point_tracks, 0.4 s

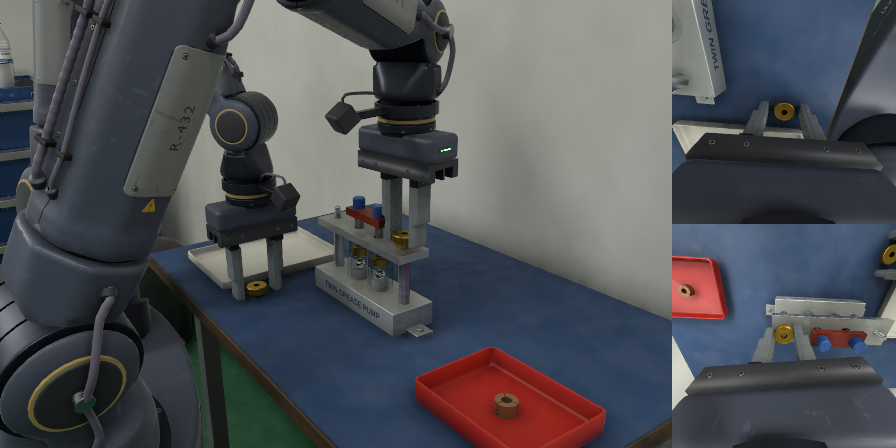R 80 10 719, 3 94 33, -65 -24 73, 28. L -108 83 845, 3 94 33, -84 20 -50, 44. Base. Camera 367, -3 -94 -33
0: (405.4, 129.1, 0.679)
1: (419.5, 236.9, 0.702)
2: (389.8, 226.7, 0.736)
10: (249.6, 199.7, 0.805)
11: (234.3, 289.8, 0.828)
12: (277.0, 278.1, 0.861)
base: (0.000, 0.000, 0.000)

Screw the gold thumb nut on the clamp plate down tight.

0: (405.0, 129.7, 0.679)
1: (413.6, 236.6, 0.705)
2: (394.5, 228.0, 0.734)
10: (249.4, 199.6, 0.805)
11: (234.2, 289.8, 0.829)
12: (276.9, 278.0, 0.861)
